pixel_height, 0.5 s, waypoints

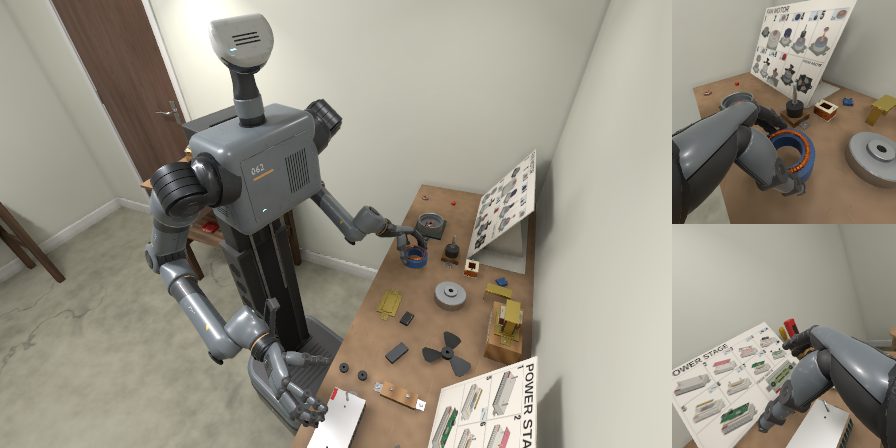R -79 687 334, 91 39 -15, -6 -22 -97, 96, tips 17 -13 122, 29 106 123, 6 107 125, -18 107 121. L 209 822 845, 37 84 -39, -72 0 -70, 81, tips 16 0 124, 28 -96 125, 6 -97 125, -13 -41 58. Base. Camera 897, -5 62 78, 100 7 0

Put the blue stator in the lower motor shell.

R321384210500500500500r500500500 L421238104500486500485t503473500i499516501m500511500r500500500 B500500500
